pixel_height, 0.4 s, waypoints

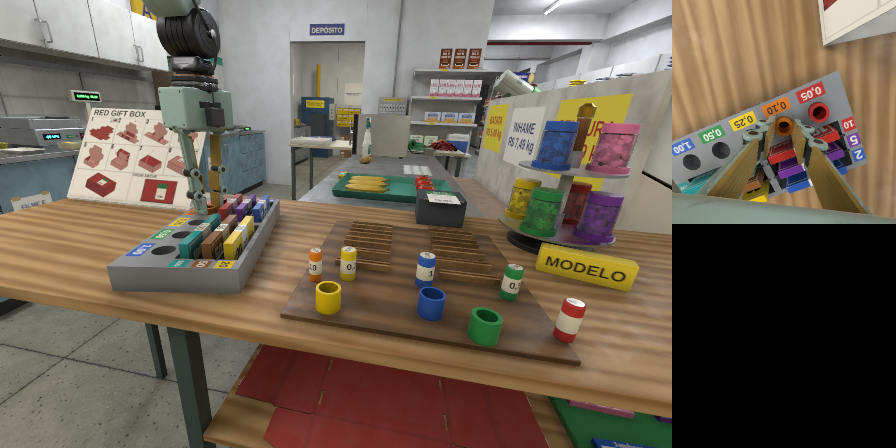R -291 203 680, 0 100 0, 50 0 87, 32. Camera 275, 1 34 94, 100 -4 0

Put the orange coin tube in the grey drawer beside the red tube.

R208200072501500500515
